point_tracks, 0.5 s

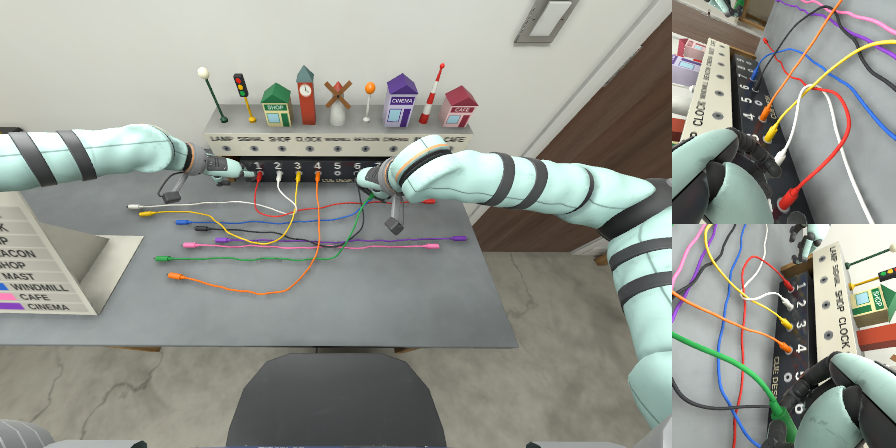R 84 -65 500, 26 27 93, -77 -52 36, 2, tips 15 28 90, 16 47 91, 6 38 52. L -249 -106 575, -10 19 98, -97 20 -14, 22, tips 14 -16 90, 14 -64 91, 5 -37 61. Base. Head 0 46. Camera 501, 0 -55 -83
0: (365.4, 167.2, 0.389)
1: (376.7, 196.4, 0.496)
2: (368.4, 191.7, 0.504)
3: (0.015, 0.028, 0.090)
4: (0.016, 0.047, 0.091)
5: (0.006, 0.038, 0.052)
10: (219.0, 159.7, 0.458)
11: (229.4, 183.0, 0.572)
12: (246.3, 180.2, 0.578)
13: (0.014, -0.016, 0.090)
14: (0.014, -0.064, 0.091)
15: (0.005, -0.037, 0.061)
base: (0.000, 0.000, 0.000)
head: (0.003, 0.798)

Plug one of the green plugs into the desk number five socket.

0: (340.2, 160.3, 0.460)
1: (345.8, 183.8, 0.576)
2: (338.0, 182.9, 0.578)
3: (0.017, 0.041, 0.083)
4: (0.018, 0.034, 0.082)
5: (0.006, 0.037, 0.053)
10: (192.4, 189.3, 0.424)
11: (199.4, 213.5, 0.527)
12: (216.3, 204.0, 0.543)
13: (0.014, -0.015, 0.091)
14: (0.013, -0.063, 0.092)
15: (0.005, -0.037, 0.062)
head: (0.005, 0.796)
